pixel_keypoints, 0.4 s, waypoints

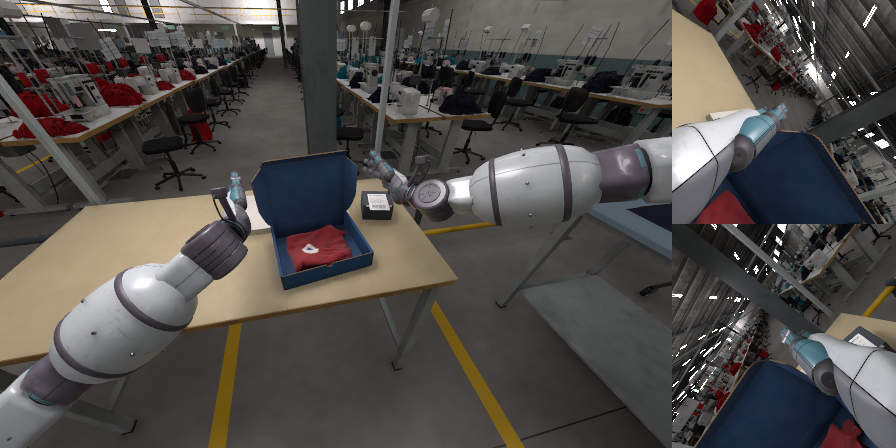R 49 -143 678, -96 -6 26, 26 -49 84, 35, tips 73 128 92, 38 177 120, 6 189 126. L -178 -88 618, 61 -40 68, 79 23 -57, 35, tips 72 -128 92, 37 -177 119, 6 -190 126. Base. Camera 575, 0 -77 -63

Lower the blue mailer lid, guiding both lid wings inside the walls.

R550429496507434498511425498t499500500i500501500m500500500 L402471511448451507433446514t500500500i500500500m500500500 B500500500
